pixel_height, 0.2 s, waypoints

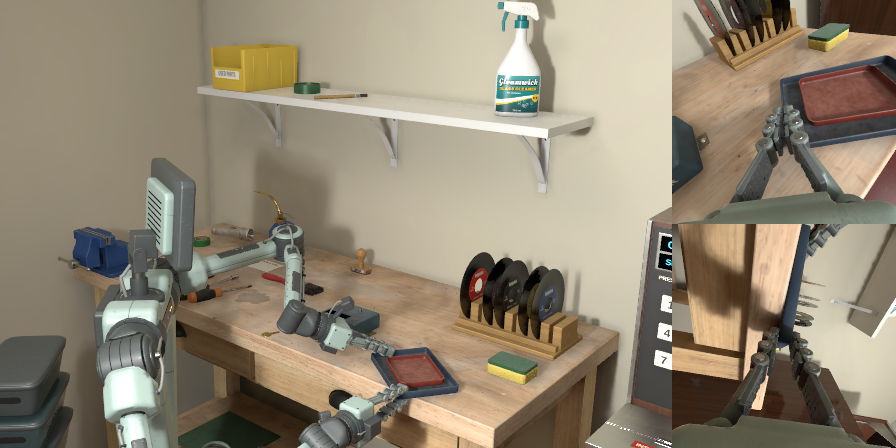R 133 815 1507, 66 0 75, 0 -100 0, 17. L 119 801 1707, 88 42 22, 24 0 -97, 2. Camera 824, 0 28 96, 100 0 0

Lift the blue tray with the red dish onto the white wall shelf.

R397392016500499501483 L385345030499500501498
